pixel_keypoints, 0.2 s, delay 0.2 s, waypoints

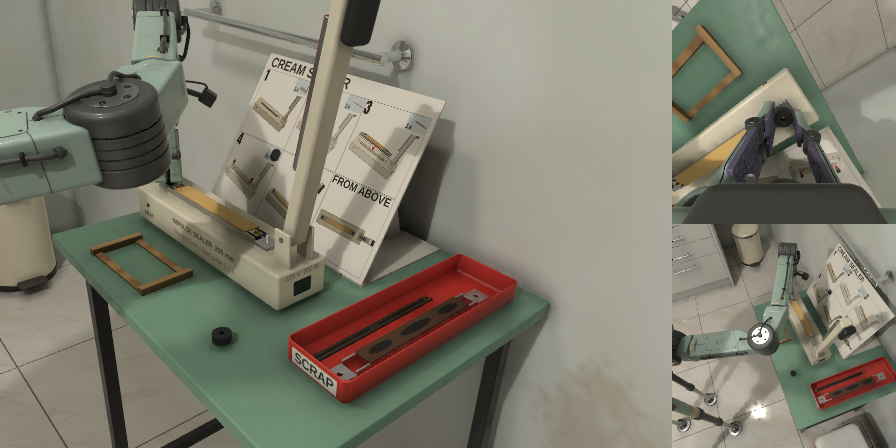R -289 -96 1017, -5 89 45, -14 -45 88, 23. Base. Camera 477, 5 -90 -44

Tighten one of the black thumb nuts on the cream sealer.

R328314499325420506342412492 B500500500
